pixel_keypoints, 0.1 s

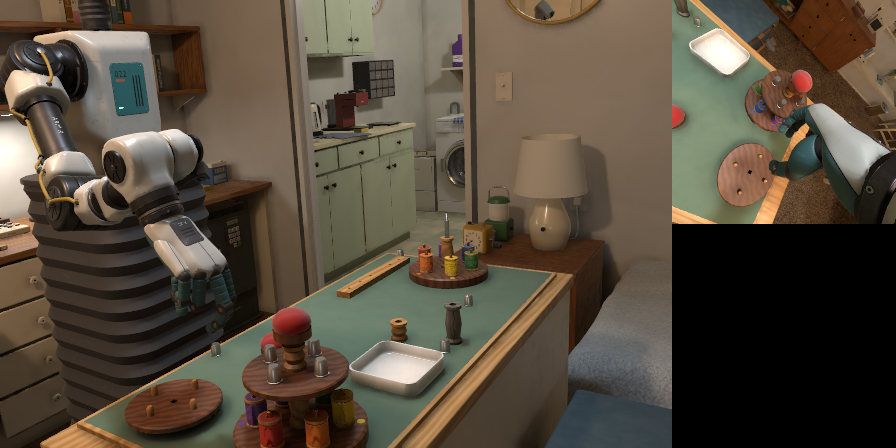R -188 123 844, -10 94 33, 84 25 -47, 47, tips 15 16 125, 23 78 125, 6 77 125, -10 41 66, -21 39 60. Base. Camera 479, -7 -97 -24

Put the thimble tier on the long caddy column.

R365516500t500500500i500499500m500500500r500500500l500500500 B500500500
